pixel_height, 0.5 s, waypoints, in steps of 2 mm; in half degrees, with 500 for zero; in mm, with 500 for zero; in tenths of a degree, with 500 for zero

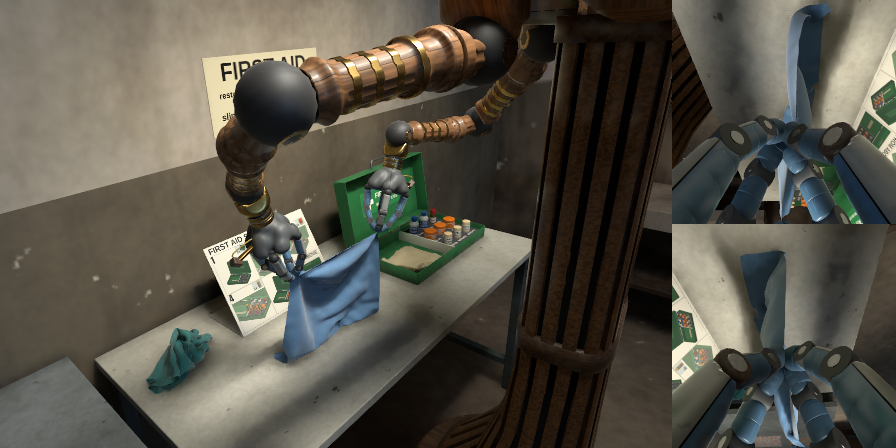R 104 568 1288, -25 93 -27, -2 -28 -96, 0, tips 0 -10 181, 10 1 179, 0 10 180, -10 -1 178. L -145 568 1020, 24 93 27, -97 25 -1, 0, tips 0 9 180, 11 2 181, 0 -10 179, -10 -1 178. Base. Camera 1678, -2 40 92, 100 5 0

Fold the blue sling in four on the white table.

R388237540502500498499t500528481i466499474m501463473r534502475 L301287540498500502500t500475483i462498472m499533475r531501477 B500500500
